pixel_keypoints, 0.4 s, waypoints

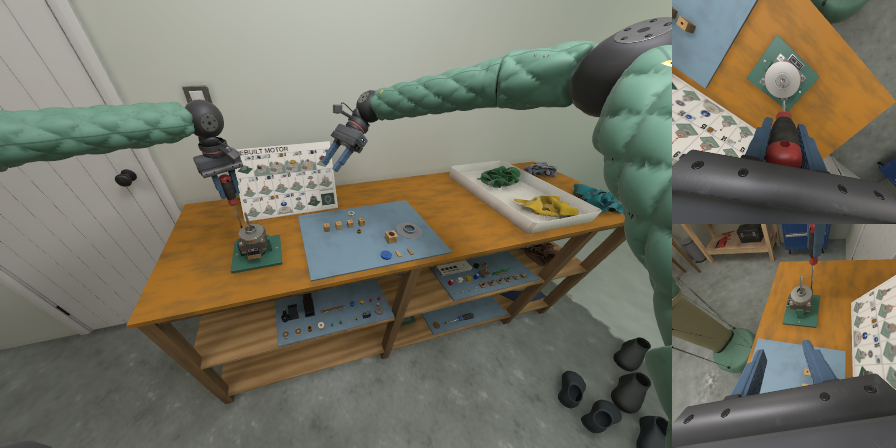R -15 -190 709, -58 81 12, -58 -51 63, 50. L -328 -99 690, 0 77 63, -75 42 -51, 33. Camera 1460, 0 -78 -63

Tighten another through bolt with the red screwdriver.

R516361500501415500488404500 L380394499391455497395446501
